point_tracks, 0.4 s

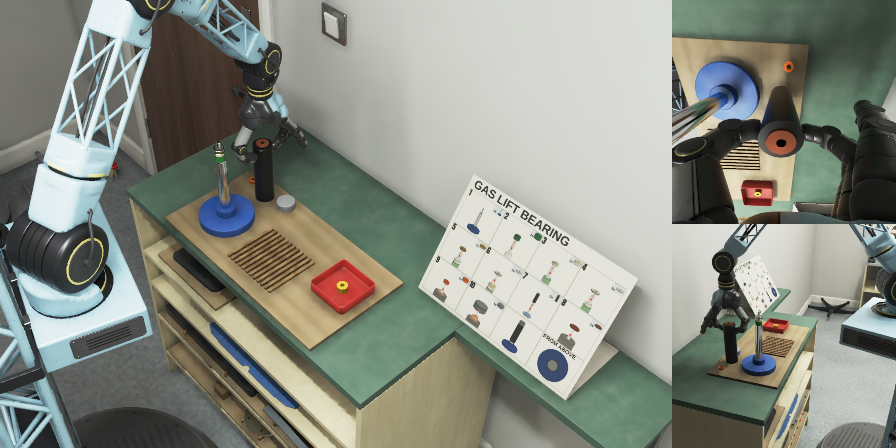R -176 -176 2078, 0 72 69, 74 -46 49, 44, tips 0 -39 161, 30 99 175, 0 29 159, -30 99 175. Camera 2269, 0 -72 -69
0: (261.0, 112.4, 1.995)
1: (253.4, 157.4, 2.062)
2: (273.8, 146.4, 2.093)
3: (0.000, -0.039, 0.161)
4: (0.030, 0.099, 0.175)
5: (0.000, 0.029, 0.159)
6: (-0.030, 0.099, 0.175)

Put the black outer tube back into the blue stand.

0: (260.8, 109.7, 1.989)
1: (255.6, 153.6, 2.060)
2: (271.3, 145.2, 2.084)
3: (0.000, -0.031, 0.159)
5: (0.000, 0.016, 0.153)
